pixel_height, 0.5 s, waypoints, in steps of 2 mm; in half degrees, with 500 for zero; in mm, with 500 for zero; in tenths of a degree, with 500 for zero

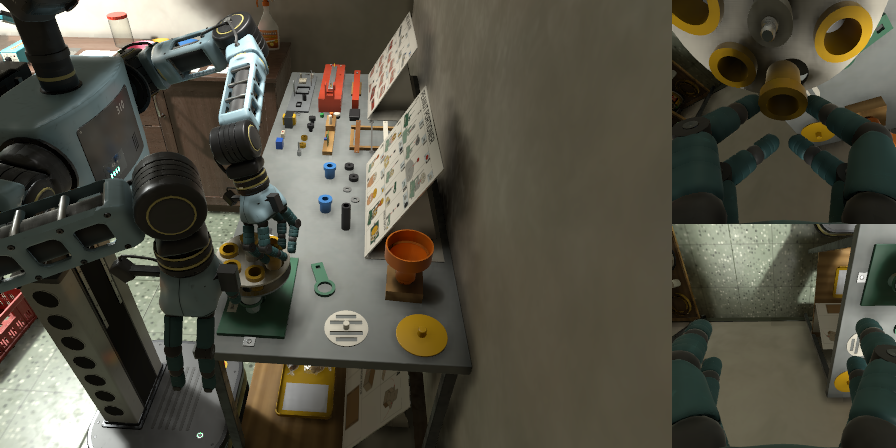R -162 484 359, 0 100 0, 6 0 100, 112, tips 19 -66 131, 19 66 131, -19 66 131, -19 -66 131. L -104 590 629, 28 94 -20, 55 1 83, 32, tips 18 23 131, 19 -25 131, -19 -12 128, -19 12 128. Base. Camera 1631, 0 64 77, 100 0 0

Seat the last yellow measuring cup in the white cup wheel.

R208334574500499500500t500500500i500500500m500500500r500500500 L279252519501501500485t500491498i500515496m500500500r500500500 B500499500
